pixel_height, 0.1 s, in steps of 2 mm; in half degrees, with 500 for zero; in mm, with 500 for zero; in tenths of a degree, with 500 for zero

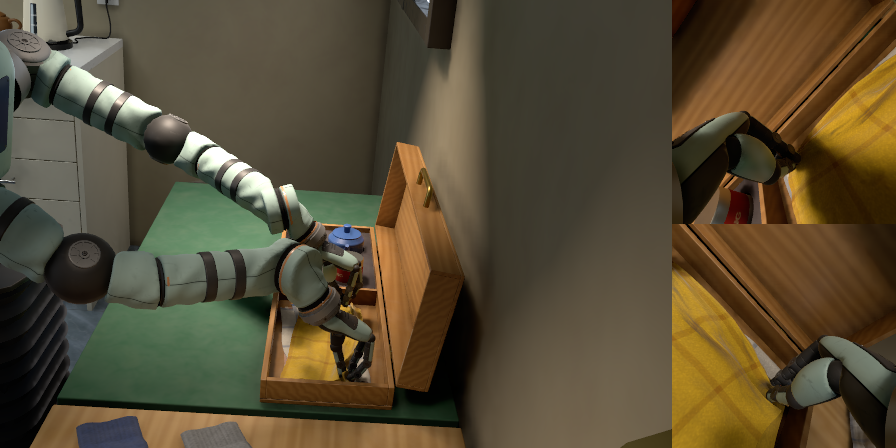R 71 666 974, 0 100 0, 100 0 1, 0, tips 12 30 106, 17 42 105, 2 41 106. L 64 653 1173, 14 99 1, -99 14 -1, 0, tips 11 -39 102, 20 -41 105, 2 -43 105. Base. Camera 1483, 3 40 92, 100 -8 0

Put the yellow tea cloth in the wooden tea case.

R347369408500501501500t503519493i500490496m501494496 Lt500500500i499500500m500501500 B500500500
